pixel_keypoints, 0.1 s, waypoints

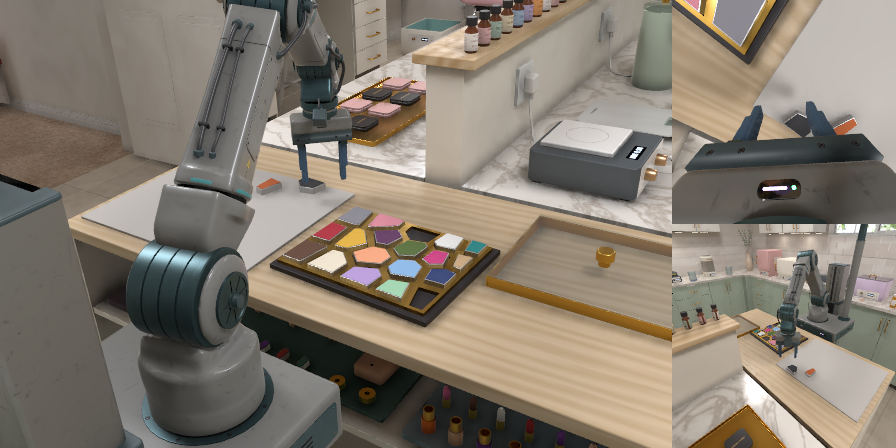R -23 -96 1345, 5 88 47, -99 10 -8, 62. Camera 609, -5 -88 -47

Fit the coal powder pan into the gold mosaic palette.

R477335515504418515460425515
